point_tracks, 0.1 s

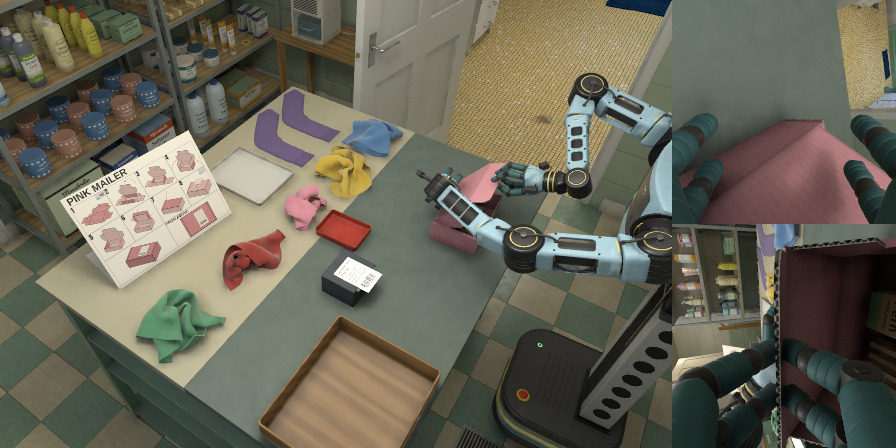R 482 -134 1542, -82 -11 56, 29 77 57, 0, tips 18 -8 130, 19 4 130, -19 4 129, -19 -8 131. L 349 -114 1664, 27 -7 96, 55 -81 -21, 90, tips 18 53 131, 19 -53 131, -19 -53 131, -19 53 131. Base. Camera 1233, 1 -69 -73
0: (539.1, 180.3, 1.474)
1: (496.7, 175.1, 1.536)
2: (497.5, 180.6, 1.548)
3: (0.018, -0.008, 0.130)
4: (0.019, 0.004, 0.130)
5: (-0.019, 0.004, 0.129)
6: (-0.019, -0.008, 0.131)
10: (441.1, 187.6, 1.549)
11: (454.0, 173.2, 1.653)
12: (433.7, 201.3, 1.676)
13: (0.018, 0.053, 0.131)
14: (0.019, -0.053, 0.131)
15: (-0.019, -0.053, 0.131)
16: (-0.019, 0.053, 0.131)
base: (0.000, 0.000, 0.000)

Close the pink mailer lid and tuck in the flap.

0: (538.8, 180.3, 1.475)
1: (496.4, 175.1, 1.537)
2: (497.2, 180.6, 1.549)
3: (0.018, 0.015, 0.116)
4: (0.019, -0.031, 0.102)
5: (-0.019, -0.026, 0.106)
6: (-0.019, 0.029, 0.102)
10: (441.7, 188.0, 1.551)
11: (454.7, 173.6, 1.655)
12: (434.4, 201.7, 1.678)
16: (-0.019, 0.054, 0.131)
